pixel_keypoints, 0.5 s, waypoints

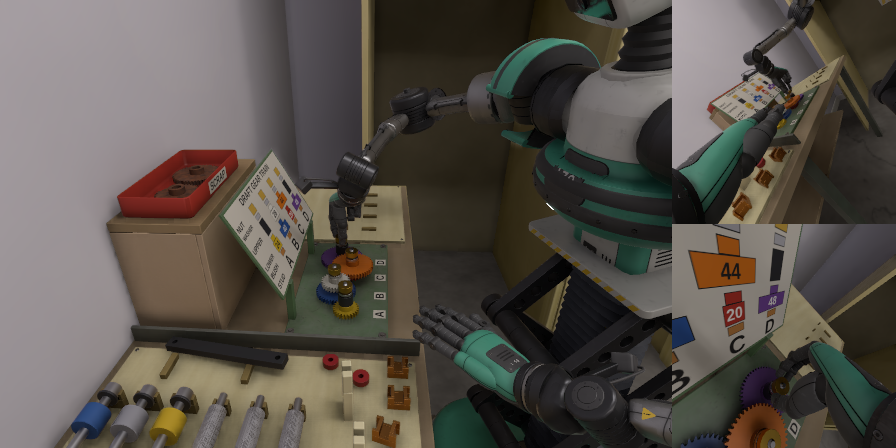R 10 27 955, 2 88 47, -19 -45 87, 22, tips 15 27 125, 23 63 125, 6 65 126, -10 43 56, -22 42 51. L 194 224 623, -20 60 78, 47 75 -45, 30, tips 55 -104 74, 27 -144 97, 4 -153 102, -17 -145 98, -40 -122 85. Base. Camera 547, -3 -88 -47

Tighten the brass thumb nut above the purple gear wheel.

R502444502514518513494513491t500499500i500503500m500501499r500499505l501499504 L669676500637741502618700498t500500499i501501500m500501500r500500500 B500500500
